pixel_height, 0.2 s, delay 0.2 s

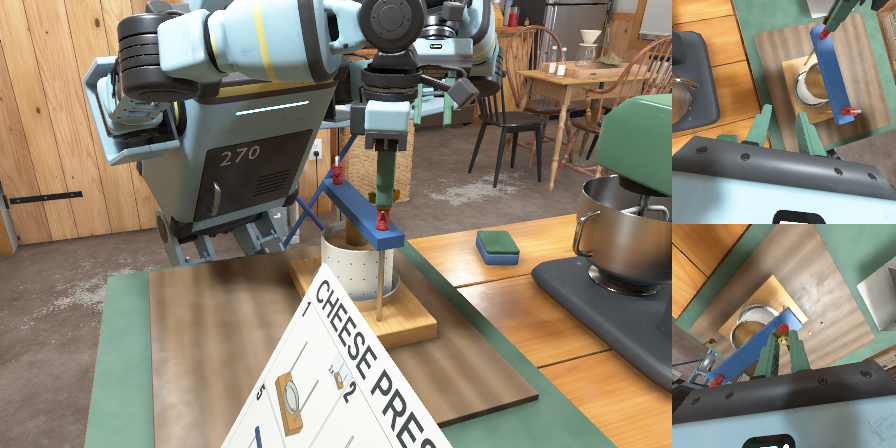R 62 238 605, -1 100 1, -15 0 -99, 15. L 150 188 796, -6 86 -50, -99 1 14, 34. Base. Camera 476, 0 42 91, 100 0 0

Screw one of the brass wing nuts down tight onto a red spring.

R383192238499596502485 L431118288 B500500500
